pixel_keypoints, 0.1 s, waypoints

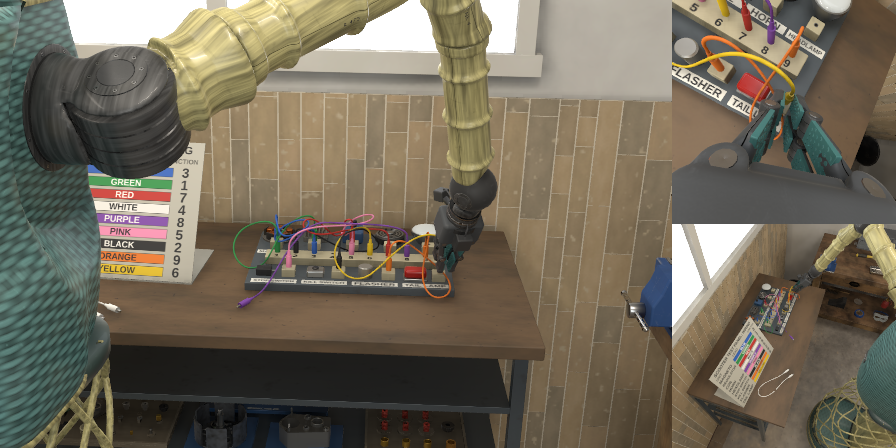R 221 69 1821, -13 59 80, 98 -5 20, 10. Base. Camera 775, 2 -94 -35

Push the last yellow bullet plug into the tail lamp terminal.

R621497500602550500612548499 B500500500
